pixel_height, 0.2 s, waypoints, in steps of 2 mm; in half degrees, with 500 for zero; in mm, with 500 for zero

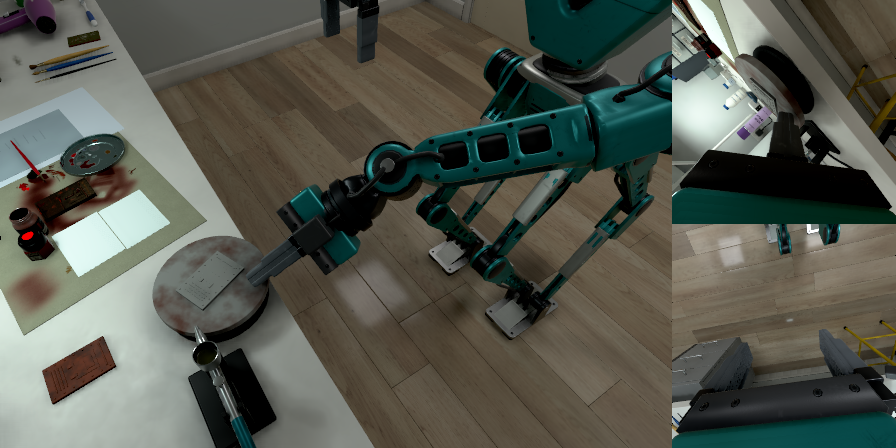R 6 356 698, 0 100 0, 53 0 -85, 94. L -114 456 309, -80 51 -31, 59 58 -57, 0. Camera 1265, -3 76 65, 100 4 0

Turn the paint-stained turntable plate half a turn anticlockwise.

R347039454 L260259403500500500500
